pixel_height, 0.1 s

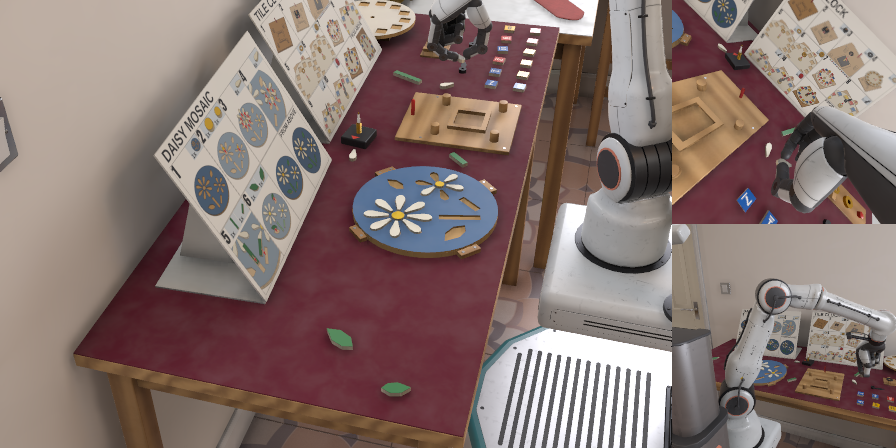R 246 914 1771, 13 99 0, -99 13 6, 0, tips 24 49 155, 26 79 157, 9 62 98, -14 58 87, -31 57 79. Base. Camera 969, -2 61 79, 100 3 0

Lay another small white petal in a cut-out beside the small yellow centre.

R457063061499518501501t500502499i500498499m500500500r500500500l500500500
